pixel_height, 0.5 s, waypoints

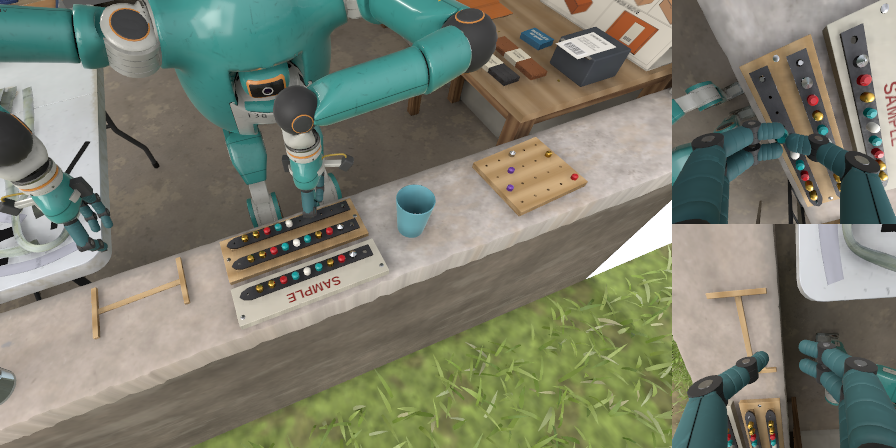R -462 557 380, 1 100 1, -35 -1 94, 33, tips 0 -25 145, 12 24 146, -12 24 147. L -77 605 473, 1 100 1, -7 1 -100, 1, tips 0 10 130, 12 -8 131, -12 -8 131. Base. Camera 679, -4 82 57, 100 5 0

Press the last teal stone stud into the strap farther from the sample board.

R099233122500500500501t500499500i500499500m500500500 L297214045500500500499t500498499i500502499m500502499 B500500500
